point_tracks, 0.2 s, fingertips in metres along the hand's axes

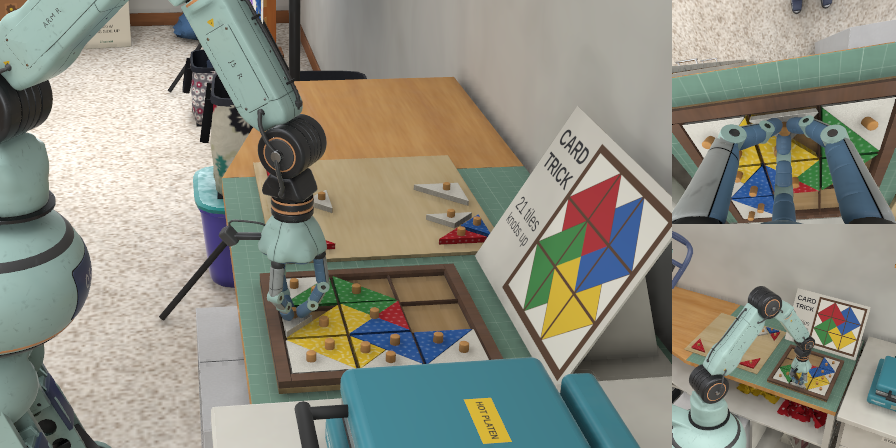R -63 122 1626, -2 91 42, 50 -36 79, 8, tips 0 -11 146, 10 6 146, -11 6 146. Base. Camera 842, 2 -91 -42
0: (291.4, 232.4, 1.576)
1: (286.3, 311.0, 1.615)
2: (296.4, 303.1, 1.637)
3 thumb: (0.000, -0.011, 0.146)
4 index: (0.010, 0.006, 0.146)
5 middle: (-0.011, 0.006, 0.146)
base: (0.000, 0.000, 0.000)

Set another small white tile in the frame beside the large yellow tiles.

0: (291.4, 236.2, 1.578)
1: (287.7, 313.5, 1.621)
2: (295.0, 307.8, 1.637)
3 thumb: (0.000, 0.003, 0.139)
4 index: (-0.007, -0.004, 0.135)
5 middle: (0.006, -0.004, 0.135)
